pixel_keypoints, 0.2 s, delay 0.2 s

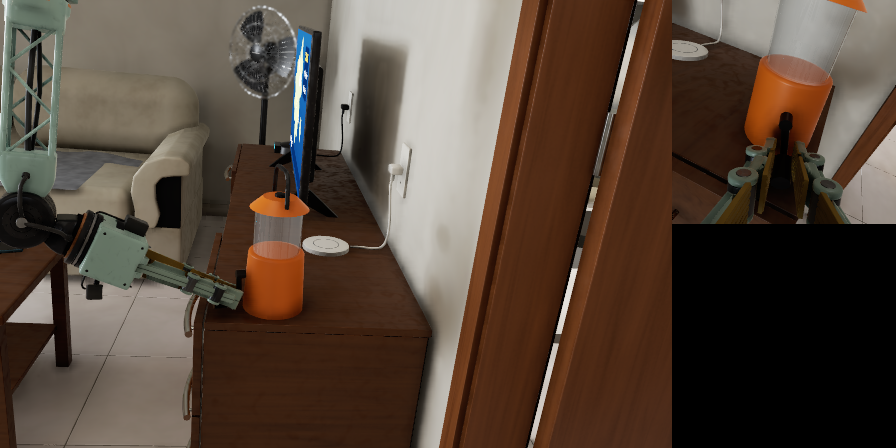R -195 121 1040, 81 39 43, 38 20 -90, 21. Camera 505, 10 -94 -32

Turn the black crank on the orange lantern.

R326571490386581507388604520
